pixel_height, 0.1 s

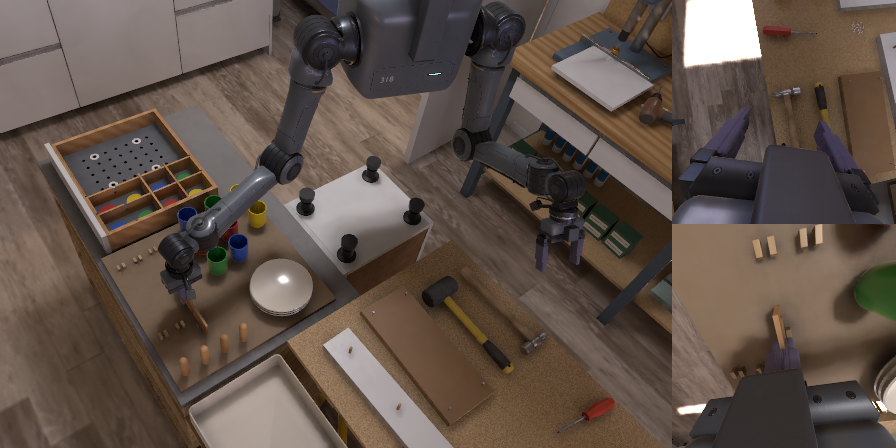R -265 1382 818, 0 100 0, 80 0 60, 5. L 706 1137 833, 15 87 -48, -95 0 -30, 94. Camera 1443, 9 78 62, 99 -11 0

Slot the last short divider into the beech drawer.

R183289086500500500495 L557261305500500500500
